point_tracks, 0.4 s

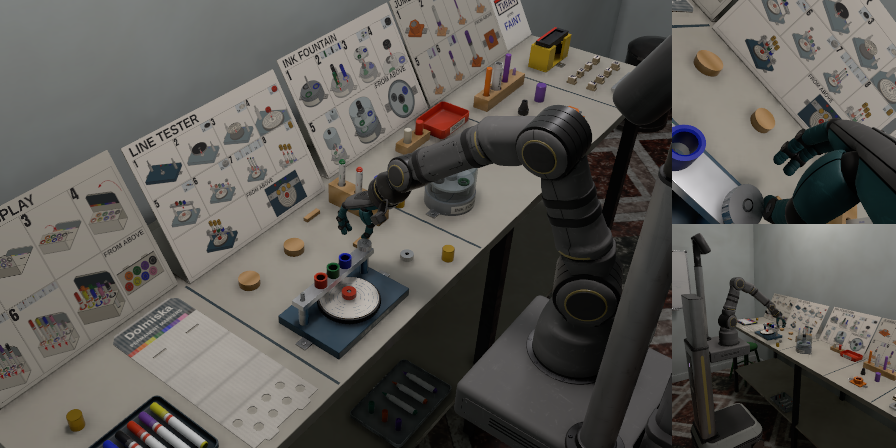R 43 19 1560, 1 78 62, -77 -39 50, 30, tips 10 24 103, 20 67 105, 5 66 105. Base. Camera 1920, -1 -78 -62
0: (357.1, 183.4, 1.486)
1: (366.3, 237.6, 1.548)
2: (346.7, 227.6, 1.573)
3: (0.010, 0.024, 0.103)
4: (0.020, 0.067, 0.105)
5: (0.005, 0.066, 0.105)
base: (0.000, 0.000, 0.000)

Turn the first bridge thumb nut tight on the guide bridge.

0: (357.6, 189.0, 1.474)
1: (370.8, 245.4, 1.531)
2: (343.5, 231.4, 1.565)
3: (0.008, 0.006, 0.104)
5: (0.005, 0.067, 0.105)
